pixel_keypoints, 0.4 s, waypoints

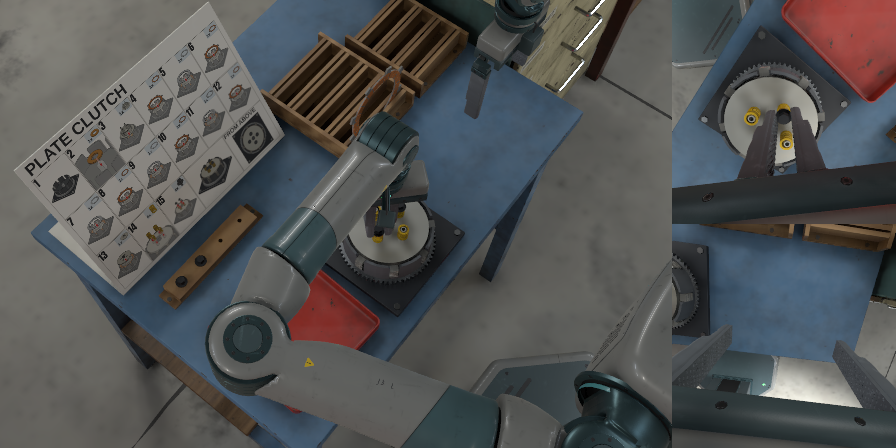R 268 -235 1412, 0 44 90, 63 -69 34, 128. L 70 5 1389, 0 44 90, -99 13 -7, 18. Camera 2140, 0 -44 -90

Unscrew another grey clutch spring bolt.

R671220500633331500683248500 L545451500533505500550501500
